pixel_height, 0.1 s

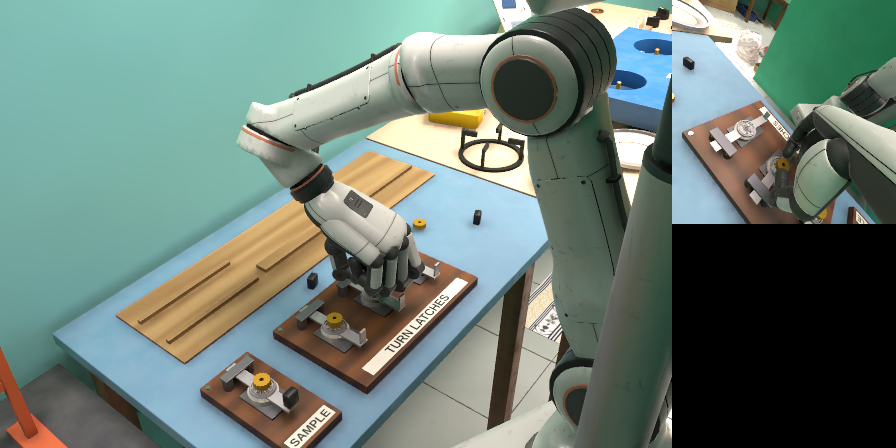R 29 693 816, 0 100 0, 93 0 -36, 10, tips 24 45 155, 25 89 157, 9 62 105, -14 57 93, -31 57 82. Base. Camera 736, -2 57 82, 100 4 0

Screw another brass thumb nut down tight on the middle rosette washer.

R373287043500490500499t500501500i499499499m500500500r500500501l501500501 B500500500
